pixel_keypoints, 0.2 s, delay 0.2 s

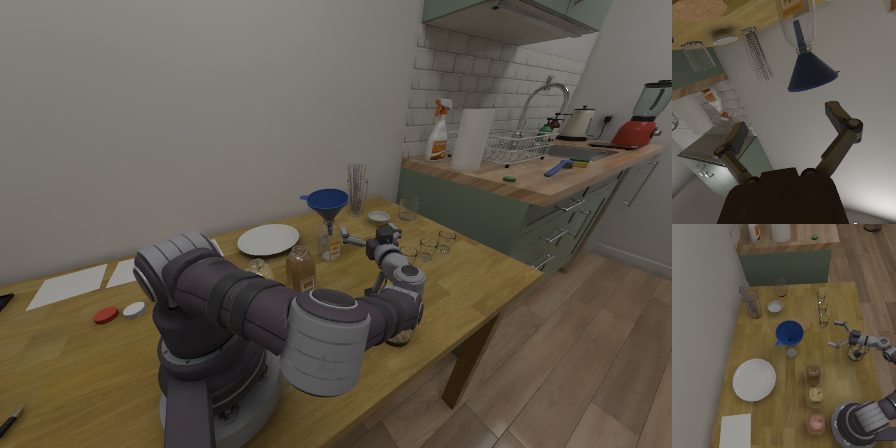R 66 8 486, -19 -40 90, -98 8 -17, 92. Camera 1155, 0 -88 -47

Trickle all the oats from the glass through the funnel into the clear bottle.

R590612241588561321529566340
